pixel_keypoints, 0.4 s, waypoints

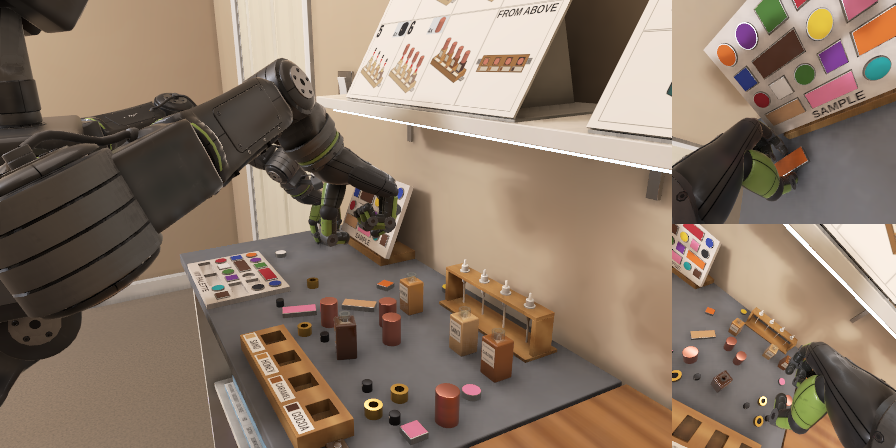R 32 26 676, 4 95 32, 90 -17 40, 18, tips 17 24 106, 17 70 108, 6 43 74, -10 40 66, -21 39 60. L -25 31 1297, 4 95 31, -76 23 -61, 18, tips 15 -23 124, 15 -70 125, 6 -44 74, -10 -40 66, -22 -39 60. Base. Camera 448, -4 -95 -31

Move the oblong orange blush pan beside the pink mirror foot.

Ri500500500m500500500r500500500l500500500 L487450501484522502494517498t500495501i500504501m500500500r500500500l500500500 B500500500
